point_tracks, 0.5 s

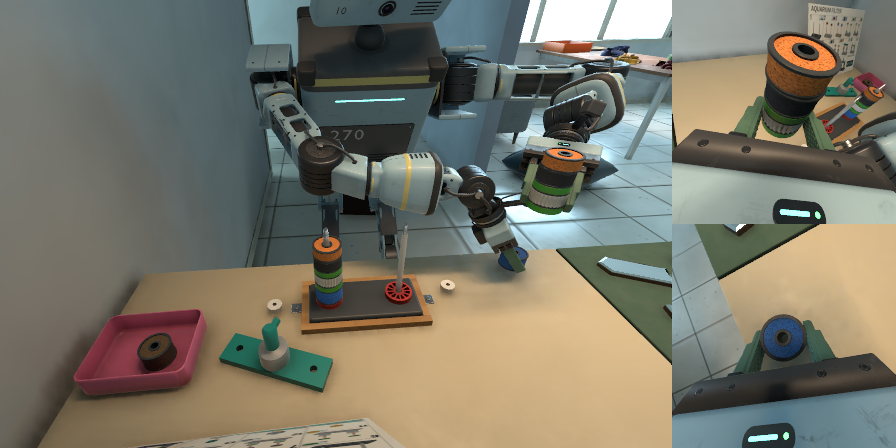R 397 75 716, 60 72 35, -19 54 -82, 52. L 350 -42 534, -49 77 -41, -84 -29 46, 52. Base. Camera 511, -2 -83 -56
0: (490.1, 217.3, 0.675)
1: (509.2, 246.8, 0.746)
2: (518.0, 267.3, 0.686)
10: (560.1, 148.6, 0.583)
11: (521.6, 192.3, 0.551)
12: (571.2, 203.2, 0.518)
base: (0.000, 0.000, 0.000)

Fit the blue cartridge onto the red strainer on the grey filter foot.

0: (474.9, 180.7, 0.618)
1: (501.3, 220.4, 0.675)
2: (503.2, 238.5, 0.622)
10: (560.1, 148.5, 0.583)
11: (522.7, 192.4, 0.550)
12: (569.9, 202.8, 0.518)
